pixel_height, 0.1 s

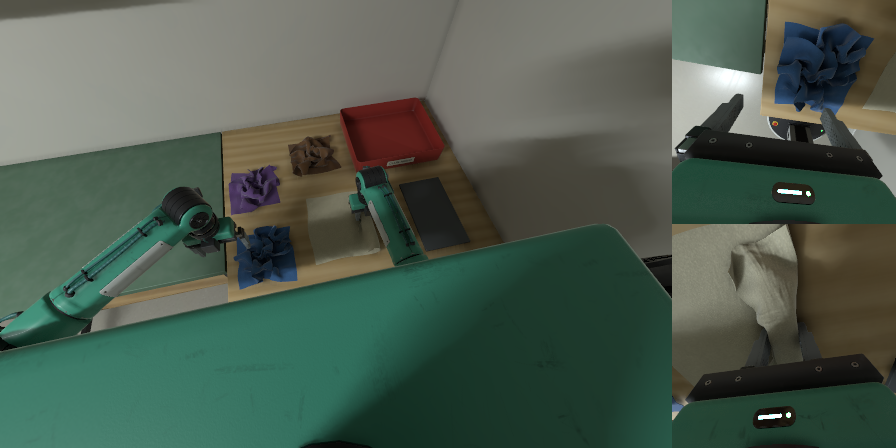R 101 817 457, -1 100 0, 98 1 21, 37. L -302 672 274, -1 100 0, 98 1 21, 110. Base. Head -12 62. Camera 832, 0 89 46, 100 0 0

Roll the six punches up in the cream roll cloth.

R363215013500500500495 L224247160 B500500500
